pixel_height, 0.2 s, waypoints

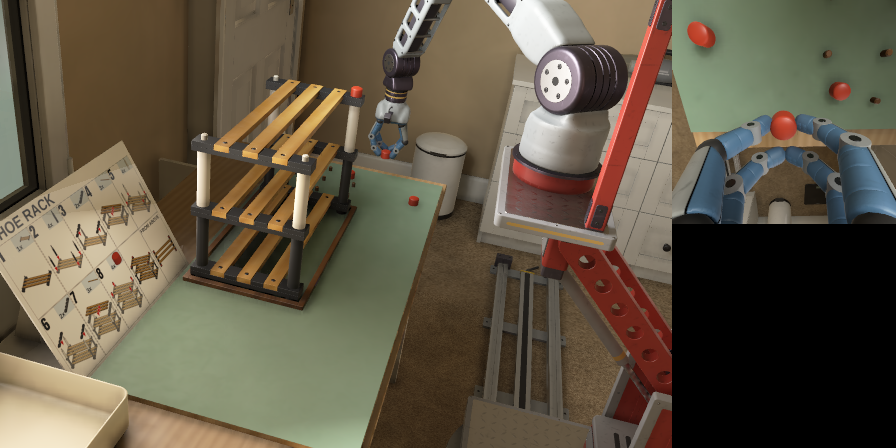R 228 755 1801, 0 100 1, -97 0 25, 21, tips 18 -18 147, 18 19 147, -18 8 144, -18 -6 143. Base. Camera 855, 5 49 87, 99 -11 0

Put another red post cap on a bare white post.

R367128167499500500485t500509497i500487496m500499499r500501500 B500499500
